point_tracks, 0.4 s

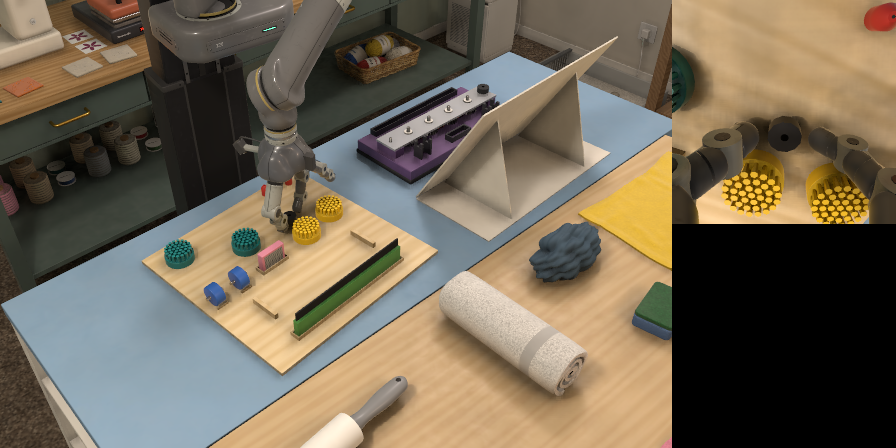R -92 -24 1469, 5 77 63, 43 -59 68, 40, tips 0 -33 176, 30 125 157, 0 30 178, -30 125 157. Base. Camera 1808, -4 -77 -64
0: (283.1, 161.2, 1.393)
1: (281.3, 219.9, 1.449)
2: (295.6, 202.6, 1.490)
3: (0.000, -0.033, 0.176)
4: (0.030, 0.125, 0.157)
5: (0.000, 0.030, 0.178)
6: (-0.030, 0.125, 0.157)
base: (0.000, 0.000, 0.000)

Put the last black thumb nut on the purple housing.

0: (283.4, 161.1, 1.395)
1: (282.6, 218.7, 1.453)
2: (295.1, 203.5, 1.489)
3: (0.000, -0.028, 0.176)
4: (0.030, 0.124, 0.157)
5: (0.000, 0.026, 0.178)
